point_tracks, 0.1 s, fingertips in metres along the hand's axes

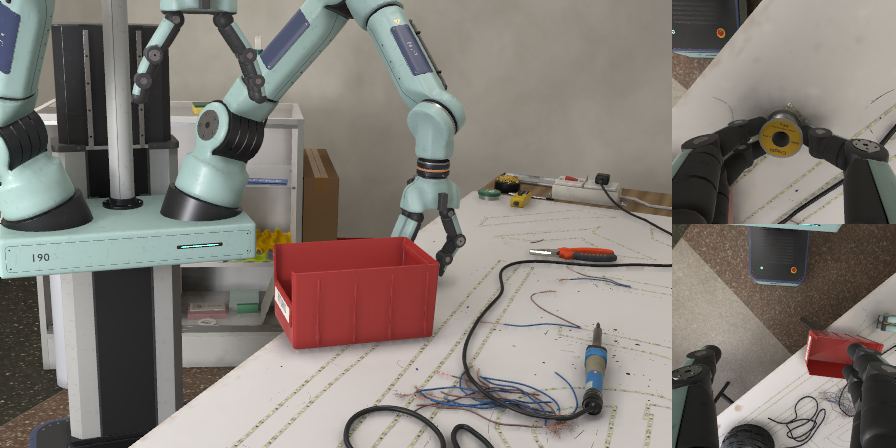R -209 -206 1220, -3 96 28, 94 -7 34, 152, tips 0 -92 177, 15 90 178, -15 90 178. L 169 81 1485, -3 96 28, 91 -9 41, 34, tips 0 27 175, 15 -28 177, -15 -29 177. Camera 520, 3 -96 -28
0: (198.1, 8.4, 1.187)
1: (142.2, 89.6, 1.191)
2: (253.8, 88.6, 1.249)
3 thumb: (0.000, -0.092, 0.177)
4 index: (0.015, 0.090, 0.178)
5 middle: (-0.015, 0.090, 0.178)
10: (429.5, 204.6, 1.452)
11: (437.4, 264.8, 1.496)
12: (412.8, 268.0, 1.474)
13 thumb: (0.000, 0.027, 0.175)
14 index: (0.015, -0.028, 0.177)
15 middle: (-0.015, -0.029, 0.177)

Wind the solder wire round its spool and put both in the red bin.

0: (197.9, 8.3, 1.187)
1: (142.0, 89.5, 1.191)
2: (253.6, 88.5, 1.249)
10: (429.5, 204.4, 1.452)
11: (434.0, 265.1, 1.493)
12: (416.3, 267.4, 1.477)
13 thumb: (0.000, 0.019, 0.173)
14 index: (0.015, -0.022, 0.176)
15 middle: (-0.015, -0.022, 0.175)
